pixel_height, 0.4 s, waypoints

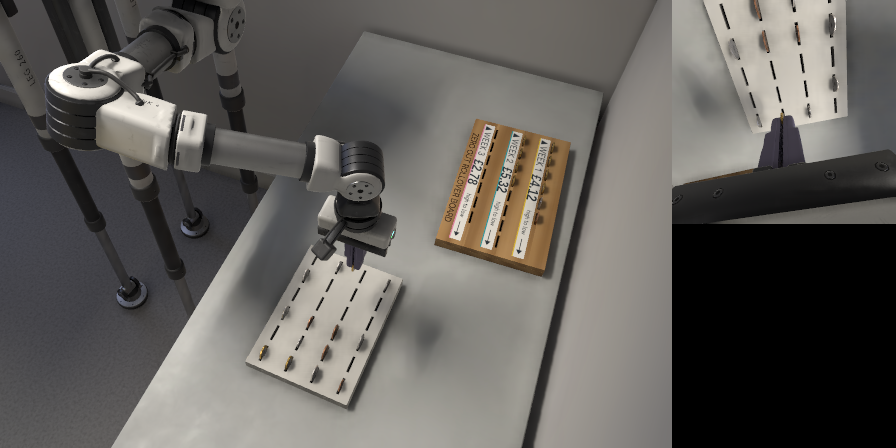R 33 871 559, 0 100 0, -92 0 39, 2. Base. Camera 978, 0 81 59, 100 0 0

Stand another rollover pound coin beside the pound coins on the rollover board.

R425218109500498499498 B500500500
